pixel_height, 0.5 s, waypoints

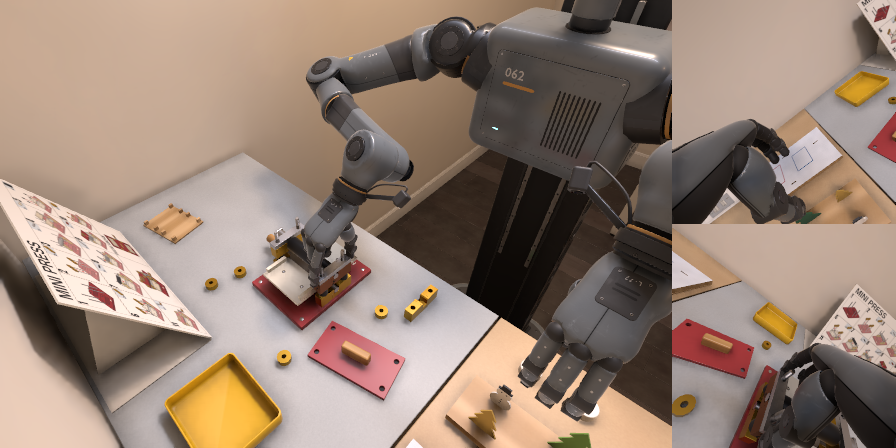R -28 573 505, -1 100 0, -78 -1 -62, 53, tips 16 -1 124, 28 95 126, 6 43 74, -13 40 66. L 225 410 218, -1 100 0, 71 0 71, 58, tips 17 -10 124, 27 -84 125, 6 -84 124, -16 -85 121. Base. Camera 666, -2 68 73, 100 3 0

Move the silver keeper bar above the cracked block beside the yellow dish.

R329248136500500500483t502532500i498470499m500500495r500500495 L554359255500500500501t500500500i500500500m500501500r500500500 B500500500
